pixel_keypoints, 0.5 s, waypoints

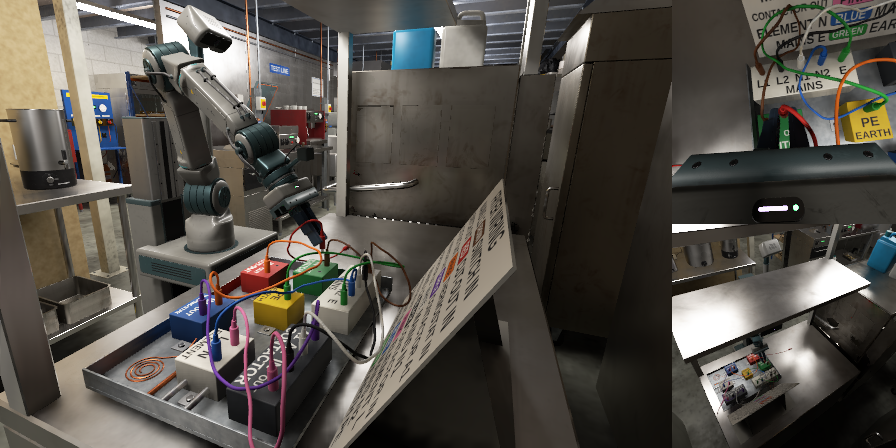R -36 27 723, 54 84 0, -45 29 -85, 10. Base. Camera 356, 1 -96 -28

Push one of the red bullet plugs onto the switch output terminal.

R448463503481536496476540508 B500500500
